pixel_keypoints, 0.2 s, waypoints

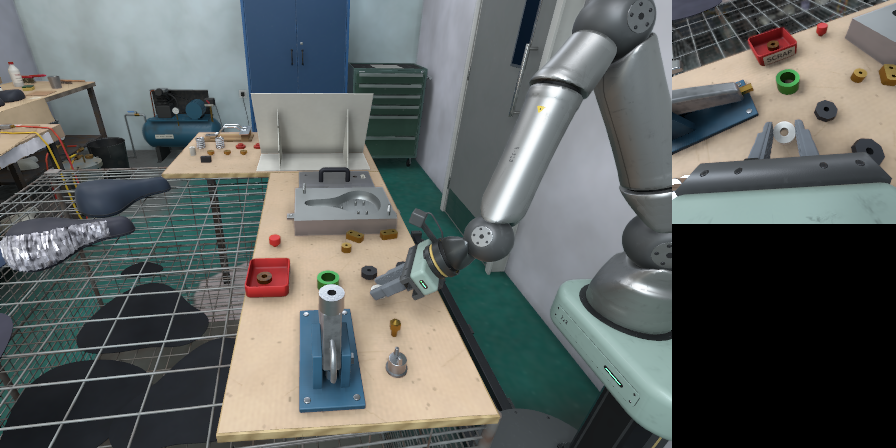R 86 123 714, -73 45 52, 31 -46 83, 30. Base. Camera 494, 2 -87 -49

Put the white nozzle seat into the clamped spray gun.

R599527460541579460544559457 B500500500
